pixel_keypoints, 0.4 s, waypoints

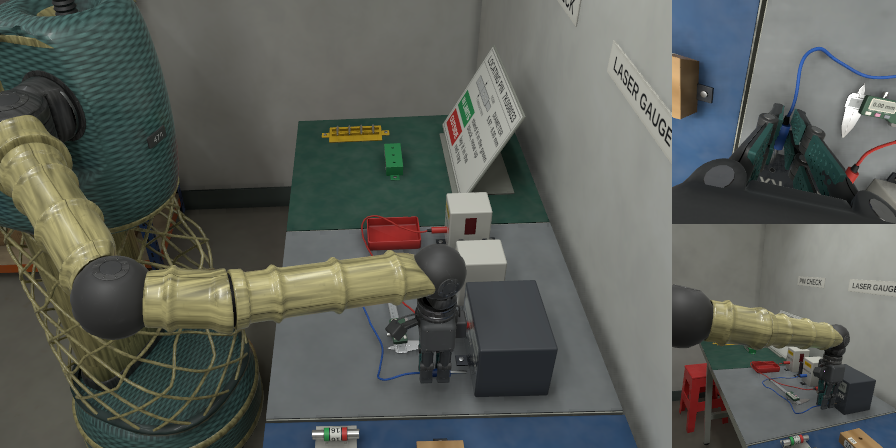R 173 256 1190, 6 79 61, 1 -61 79, 13. Camera 994, -5 -79 -62

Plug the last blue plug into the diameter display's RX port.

R600642501599719505598707496
